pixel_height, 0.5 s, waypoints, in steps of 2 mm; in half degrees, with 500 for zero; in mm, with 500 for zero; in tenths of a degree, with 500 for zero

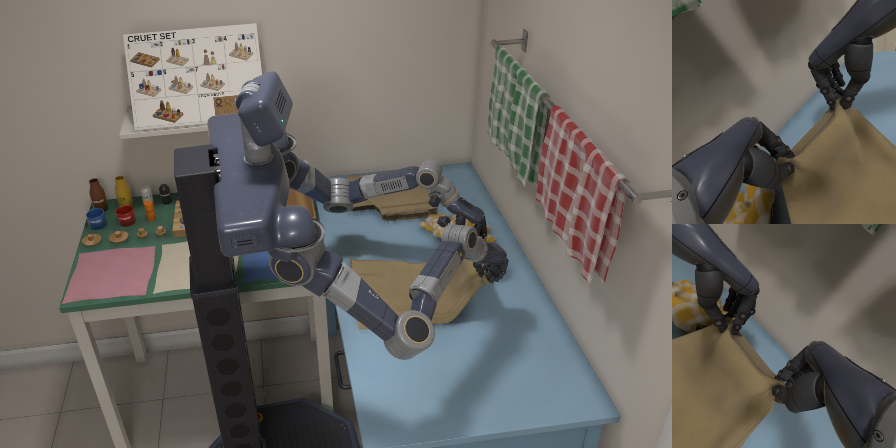R 353 1188 1466, 2 99 16, 87 -9 48, 0, tips 18 38 124, 22 53 126, 2 48 125, -12 47 121, -27 49 110. L 336 1190 1603, 6 99 -16, -96 10 25, 2, tips 15 -38 124, 23 -54 127, 4 -55 125, -13 -47 122, -28 -49 109. Base. Camera 2117, -3 57 82, 100 4 0

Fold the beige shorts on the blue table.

R468261487502500496500t502537481i495473487m503490494l500500500 L454231486499500496498t505463480i495527487m501510495r500500500l500500500 B500500500
